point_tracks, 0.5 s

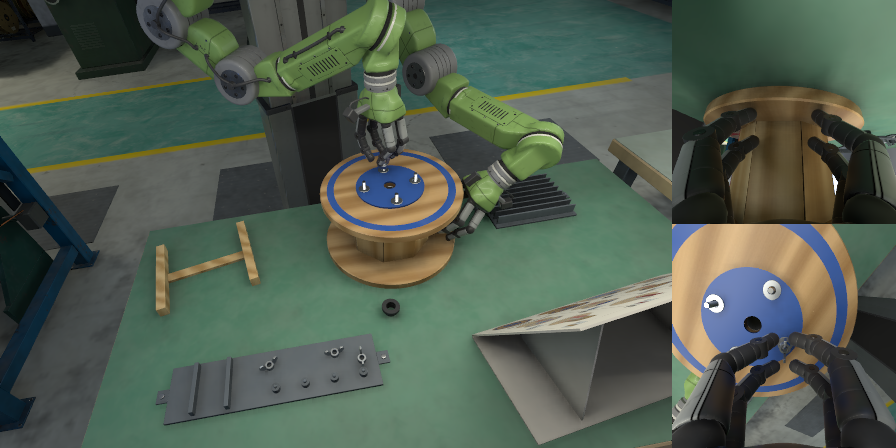R 97 -149 801, 10 72 68, -67 -46 58, 10, tips 18 -12 147, 18 13 147, -18 14 147, -18 -13 147. L 246 -8 875, -62 58 52, 4 69 -72, 60, tips 18 38 147, 18 -38 146, -18 -38 147, -18 38 147. Base. Camera 660, -9 -72 -68
0: (379.5, 99.8, 0.720)
1: (385.7, 155.6, 0.793)
2: (375.3, 150.8, 0.810)
3: (0.018, -0.012, 0.147)
4: (0.018, 0.013, 0.147)
5: (-0.018, 0.014, 0.147)
6: (-0.018, -0.013, 0.147)
10: (483.4, 187.0, 0.813)
11: (444.9, 231.8, 0.846)
12: (436.6, 208.2, 0.904)
13: (0.018, 0.038, 0.147)
14: (0.018, -0.038, 0.146)
15: (-0.018, -0.038, 0.147)
16: (-0.018, 0.038, 0.147)
base: (0.000, 0.000, 0.000)

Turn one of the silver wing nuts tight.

0: (377.1, 96.6, 0.724)
1: (386.0, 150.0, 0.801)
2: (376.5, 150.4, 0.806)
3: (0.018, -0.003, 0.146)
4: (0.018, 0.003, 0.145)
5: (-0.018, 0.003, 0.145)
6: (-0.018, -0.003, 0.145)
10: (482.5, 188.9, 0.817)
11: (444.2, 233.6, 0.850)
12: (435.8, 209.3, 0.910)
13: (0.019, 0.041, 0.147)
14: (0.018, -0.037, 0.147)
